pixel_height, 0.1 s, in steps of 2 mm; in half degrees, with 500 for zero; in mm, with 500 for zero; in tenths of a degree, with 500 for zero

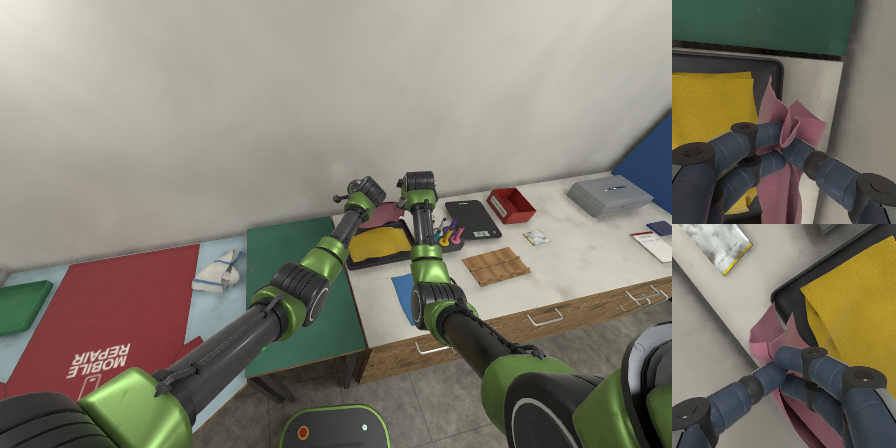R 248 681 686, -5 97 24, -27 22 -94, 0, tips 0 -8 142, 12 2 145, -12 4 145. L 66 682 648, -5 97 24, -20 -24 95, 0, tips 0 8 142, 12 -8 144, -12 -5 145. Base. Camera 1681, 0 76 65, 100 0 0

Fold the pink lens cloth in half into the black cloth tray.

R399211484500500500500t500510495i500491495m500489495 L353218484t500489494i500508496m500512495 B500500500
